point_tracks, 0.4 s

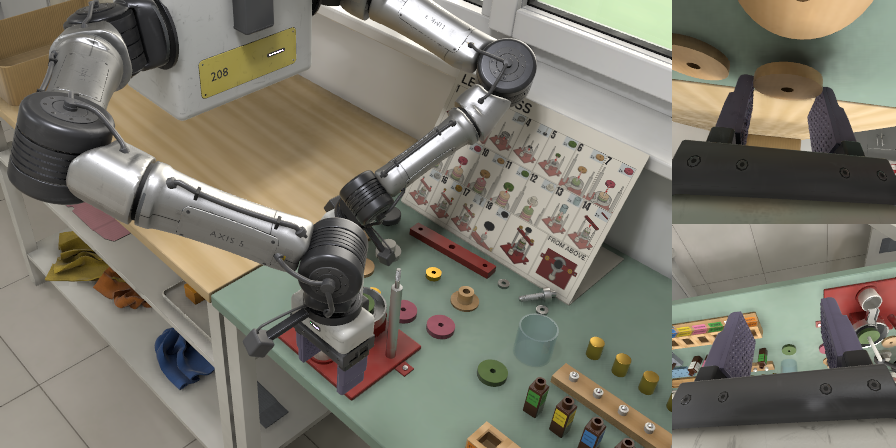R -7 175 971, -2 78 63, -68 -47 56, 60. L -7 27 1498, -35 42 84, -76 39 -52, 51. Base. Camera 994, 2 -78 -63
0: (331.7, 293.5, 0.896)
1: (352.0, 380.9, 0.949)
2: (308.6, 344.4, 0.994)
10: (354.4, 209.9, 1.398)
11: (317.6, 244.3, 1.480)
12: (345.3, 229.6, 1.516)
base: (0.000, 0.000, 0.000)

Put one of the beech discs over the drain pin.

0: (331.9, 293.5, 0.896)
1: (352.2, 380.9, 0.949)
2: (308.8, 344.5, 0.994)
10: (365.4, 199.8, 1.304)
11: (338.9, 226.4, 1.410)
12: (371.2, 222.7, 1.420)
